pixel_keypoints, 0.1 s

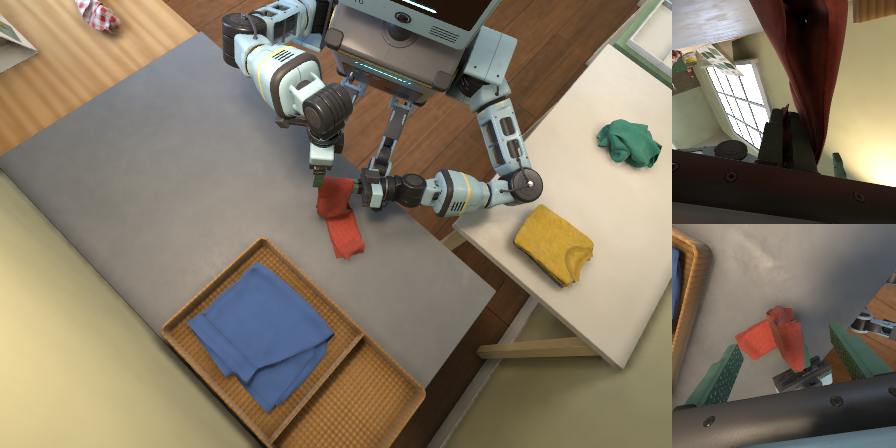R -42 -140 896, -13 34 93, 1 -94 35, 90. L -4 -104 1012, -99 -7 -11, 3 69 -72, 5. Base. Camera 1041, 14 -34 -93

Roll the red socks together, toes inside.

R486366500 L542445500498441501497438499
